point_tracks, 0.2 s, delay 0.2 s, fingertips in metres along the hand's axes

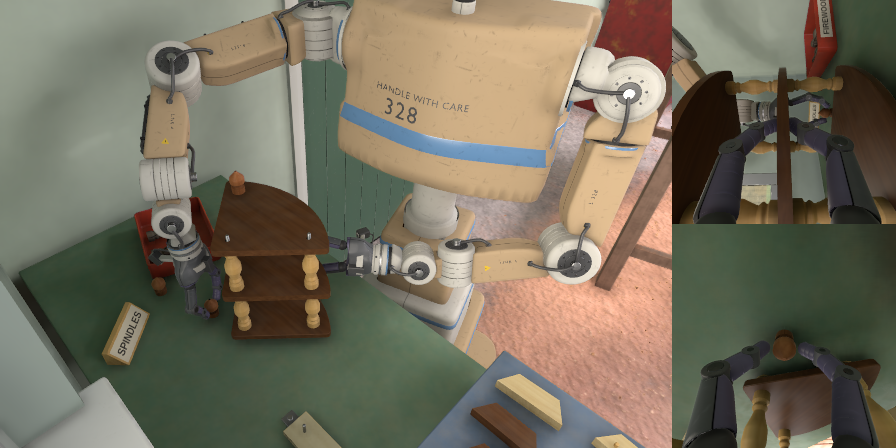R -258 163 984, 12 77 63, 26 -64 73, 32, tips 0 -24 146, 0 24 147. L -75 56 948, -99 -8 8, -1 75 66, 5, tips 0 11 145, 0 -11 145. Base. Camera 802, 0 -75 -66
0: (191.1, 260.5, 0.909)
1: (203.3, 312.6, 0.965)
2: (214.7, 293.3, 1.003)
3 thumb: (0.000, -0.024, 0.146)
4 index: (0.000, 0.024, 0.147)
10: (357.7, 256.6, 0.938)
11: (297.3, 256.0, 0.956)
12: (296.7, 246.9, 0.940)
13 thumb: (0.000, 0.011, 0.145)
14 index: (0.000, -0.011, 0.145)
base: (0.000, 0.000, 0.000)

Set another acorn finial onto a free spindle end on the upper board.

0: (191.6, 260.6, 0.909)
1: (206.4, 308.2, 0.974)
2: (212.7, 297.5, 0.995)
3 thumb: (0.000, -0.017, 0.144)
4 index: (0.000, 0.013, 0.144)
10: (357.6, 256.7, 0.938)
11: (297.2, 255.2, 0.955)
12: (296.7, 247.9, 0.942)
13 thumb: (0.000, -0.019, 0.126)
14 index: (0.000, 0.032, 0.113)
